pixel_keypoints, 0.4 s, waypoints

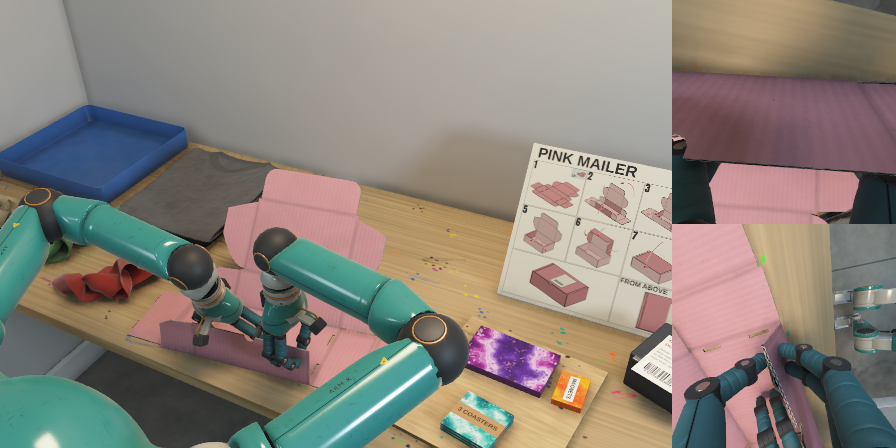R -76 228 1254, 6 80 60, -59 51 -63, 12, tips 0 -25 144, 12 1 144, -12 7 145. L -183 202 1357, 21 57 80, -93 -15 35, 103, tips 0 61 146, 12 -60 147, -12 -59 147. Base. Camera 954, -4 -82 -57

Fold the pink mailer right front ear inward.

R457621502482674514445720489t500480502i500537502m500537500 L381623507371659506432681505t500499500i500497500m500500500 B500500500
